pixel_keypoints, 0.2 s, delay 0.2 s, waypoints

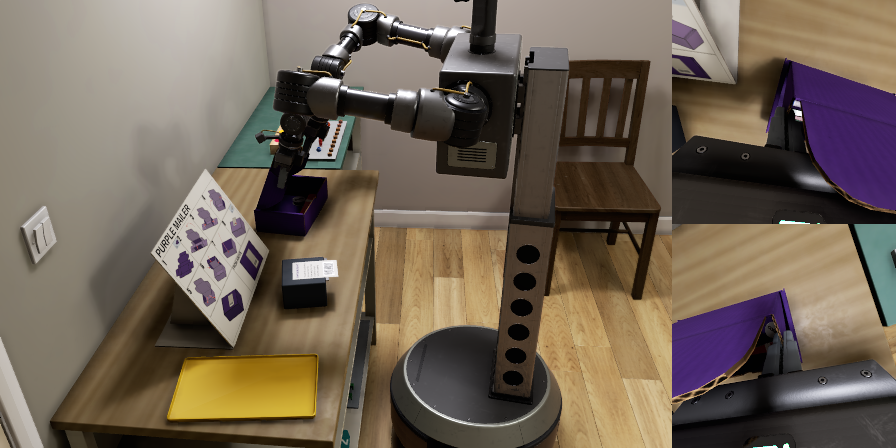R -99 -226 2080, -33 76 56, 30 -48 82, 2. L -157 -118 1898, -22 81 55, 21 -51 83, 2. Base. Camera 1015, -5 -86 -50

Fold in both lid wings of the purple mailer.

R500371509475410505478404509 L475412505456452506453458503 B500500500
